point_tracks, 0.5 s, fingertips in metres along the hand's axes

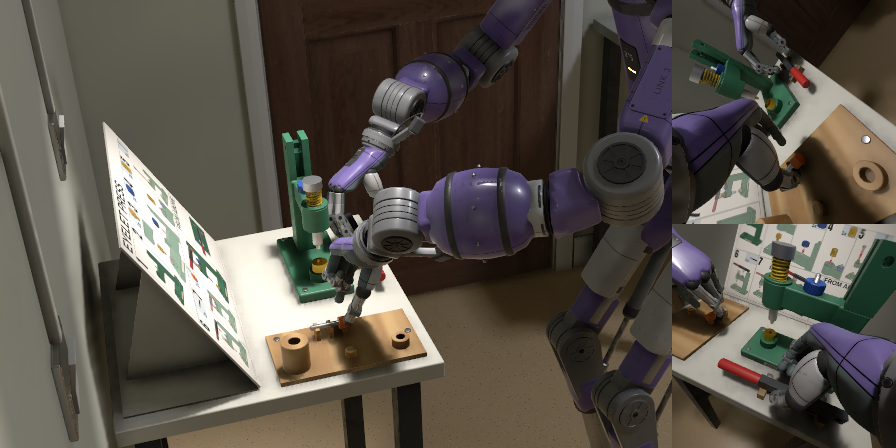R 43 12 1717, 17 97 15, -95 21 -23, 30, tips 15 25 125, 21 69 125, 4 70 125, -12 70 122. L 13 120 1530, -29 87 39, 24 46 -85, 26, tips 15 -18 124, 15 -75 125, 6 -44 74, -10 -40 66. Base. Camera 904, -7 -87 -49
0: (348.6, 158.7, 1.699)
1: (375.5, 226.9, 1.723)
2: (346.8, 233.2, 1.711)
3 thumb: (0.015, 0.025, 0.125)
4 index: (0.021, 0.069, 0.125)
5 middle: (0.004, 0.070, 0.125)
6 ring: (-0.012, 0.070, 0.122)
10: (368.9, 233.5, 1.483)
11: (348.0, 312.7, 1.510)
12: (340.3, 296.1, 1.550)
13 thumb: (0.015, -0.018, 0.124)
14 index: (0.015, -0.075, 0.125)
15 middle: (0.006, -0.044, 0.074)
16 ring: (-0.010, -0.040, 0.066)
base: (0.000, 0.000, 0.000)

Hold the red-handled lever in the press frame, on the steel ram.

0: (349.0, 162.6, 1.702)
1: (372.8, 231.2, 1.725)
2: (350.1, 236.2, 1.716)
3 thumb: (0.015, 0.031, 0.125)
4 index: (0.021, 0.065, 0.125)
5 middle: (0.004, 0.065, 0.125)
6 ring: (-0.012, 0.065, 0.122)
10: (369.3, 237.6, 1.486)
11: (347.7, 315.4, 1.516)
12: (341.1, 301.2, 1.550)
13 thumb: (0.015, -0.023, 0.124)
14 index: (0.015, -0.071, 0.125)
15 middle: (0.006, -0.044, 0.073)
